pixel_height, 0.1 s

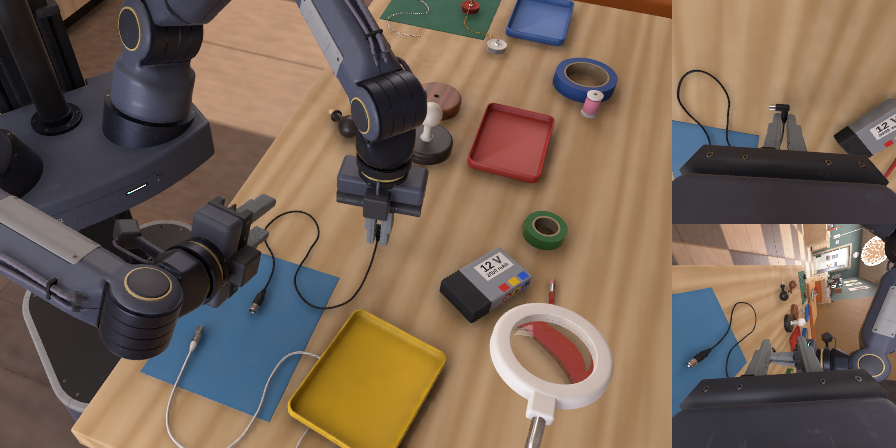R -91 570 519, 41 35 85, 23 -93 27, 38. L 62 665 577, 0 100 0, 97 0 -24, 8. Camera 710, 0 74 67, 100 0 0

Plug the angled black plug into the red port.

R268220137506499494496 L365220072499534501492
